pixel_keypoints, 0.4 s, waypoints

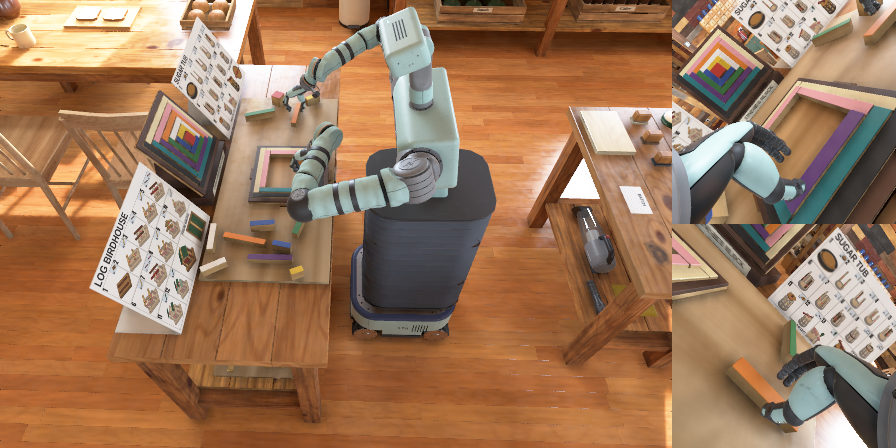R -159 -453 1828, 1 60 80, -99 -9 8, 34, tips 13 16 105, 18 62 105, 4 62 105. L -104 -187 1599, 7 58 81, 98 11 -17, 34, tips 13 -16 104, 18 -63 105, 3 -63 105. Base. Camera 2048, -1 -60 -80

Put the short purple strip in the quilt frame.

R456289499466328499452326499t500499500m500499500 L452416456464460453450447463t500501500i500500500m500500500 B500500500
